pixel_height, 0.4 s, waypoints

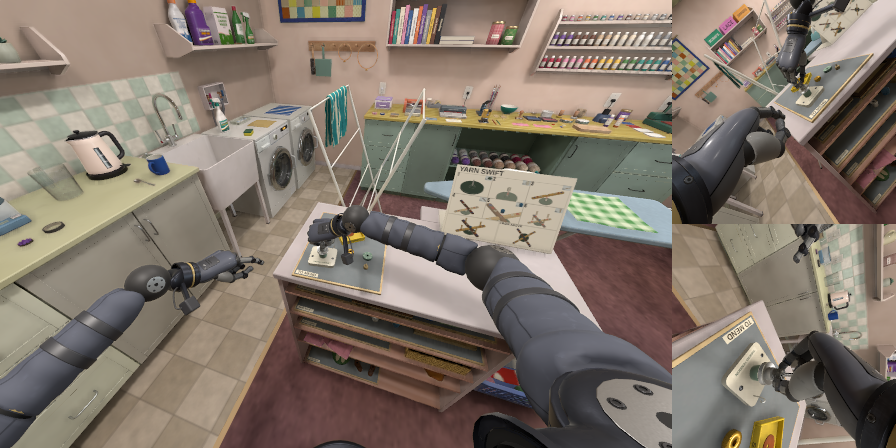R -48 543 542, 2 88 48, -100 0 6, 6, tips 15 32 125, 15 61 126, 7 44 66, -10 42 58, -21 41 53. L -266 529 393, 22 94 27, -57 35 -74, 0, tips 33 -78 95, 29 -109 121, 6 -40 64, -9 -37 59, -22 -37 54. Base. Head -17 40. Camera 628, 0 64 77, 100 0 0

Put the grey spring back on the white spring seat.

R321243085500500500508t500494500i499507500m500500501r500500501l501500501 L242277099t500499500i500500501m500500500r500500500l500499500 B500500500 E501500
